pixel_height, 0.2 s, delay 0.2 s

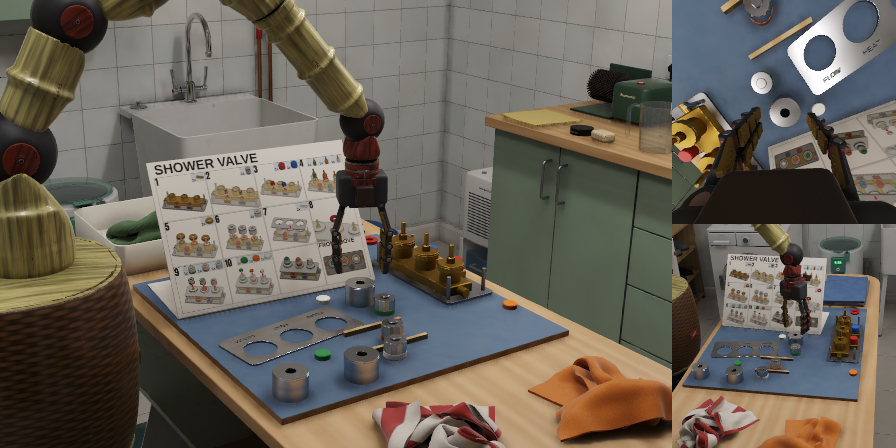R 52 661 1711, 1 100 0, -99 1 -12, 74. Base. Camera 755, 0 32 95, 100 -1 0

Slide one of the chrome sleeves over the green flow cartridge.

R360265086
